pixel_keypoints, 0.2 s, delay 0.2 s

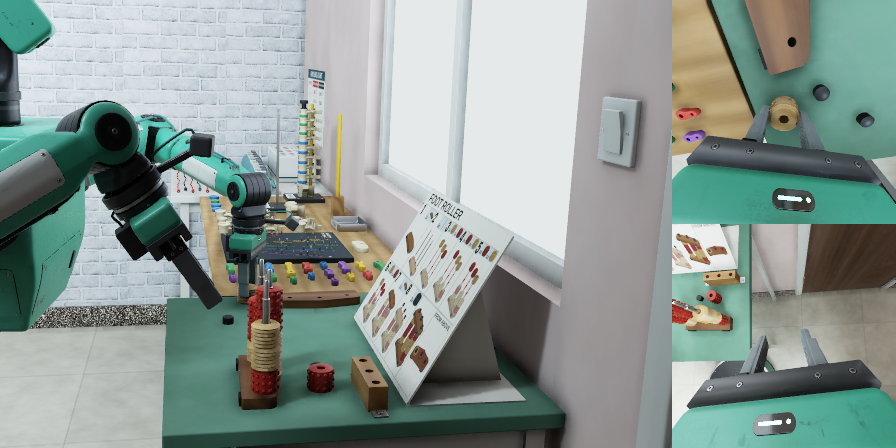R -150 75 949, 50 80 33, 30 20 -93, 49. L -186 134 1738, -4 98 20, -20 19 -96, 42. Camera 523, 3 -98 -20

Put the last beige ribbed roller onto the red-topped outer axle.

R310470500 L413483465408574468417564464
